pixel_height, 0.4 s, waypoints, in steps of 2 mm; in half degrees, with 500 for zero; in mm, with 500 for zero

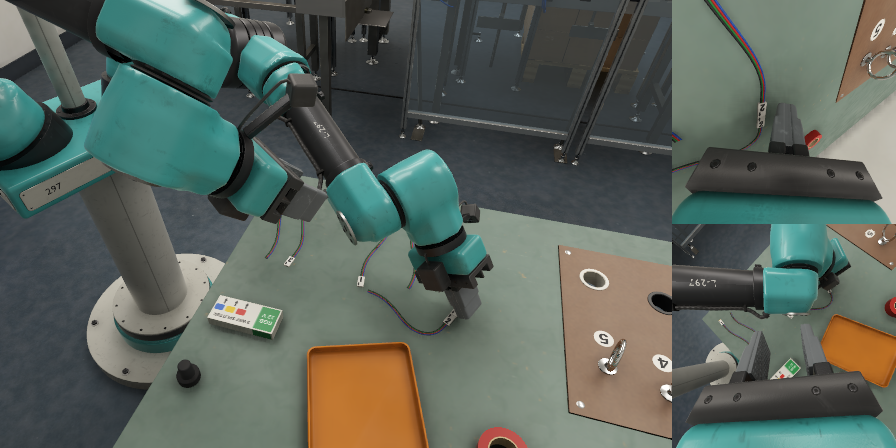R -46 346 410, 58 70 41, 58 1 -82, 40. L 183 549 401, 42 83 -38, 61 -56 -56, 0. Camera 1400, -1 70 72, 100 1 0

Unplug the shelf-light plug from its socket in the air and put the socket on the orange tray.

R297191527 L465311417500501500500
